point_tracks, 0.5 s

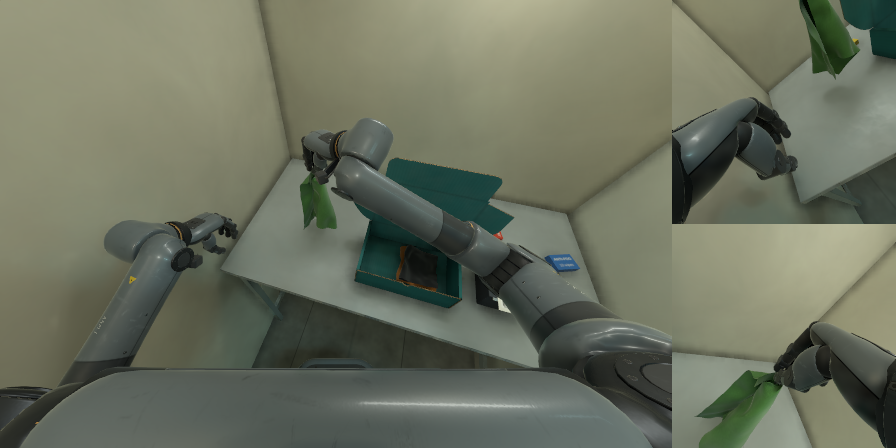R -59 -146 574, -21 33 92, -57 -80 16, 0, tips 16 38 124, 24 51 125, 6 50 125, -14 43 56. L -302 49 616, 3 51 86, -29 83 -48, 30, tips 17 -24 124, 26 -70 124, 6 -70 124, -15 -70 121. Base. Head 0 54. Camera 710, 0 -58 -81
0: (318.7, 133.2, 0.464)
1: (314.1, 169.0, 0.572)
2: (309.8, 163.0, 0.576)
3: (0.016, 0.038, 0.124)
4: (0.024, 0.051, 0.125)
5: (0.006, 0.050, 0.125)
6: (-0.014, 0.043, 0.056)
10: (201.4, 217.8, 0.512)
11: (220.4, 248.8, 0.604)
12: (229.8, 233.1, 0.628)
13: (0.017, -0.024, 0.124)
14: (0.026, -0.070, 0.124)
15: (0.006, -0.070, 0.124)
16: (-0.015, -0.070, 0.121)
base: (0.000, 0.000, 0.000)
head: (0.001, 0.949)

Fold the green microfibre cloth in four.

0: (319.2, 142.7, 0.482)
1: (314.6, 175.7, 0.591)
2: (310.4, 169.9, 0.594)
3: (0.019, 0.059, 0.116)
4: (0.023, 0.041, 0.121)
5: (0.006, 0.041, 0.120)
6: (-0.013, 0.043, 0.056)
10: (206.1, 223.8, 0.532)
11: (223.9, 253.0, 0.623)
12: (232.8, 237.7, 0.647)
13: (0.017, -0.025, 0.124)
14: (0.025, -0.069, 0.125)
16: (-0.014, -0.070, 0.121)
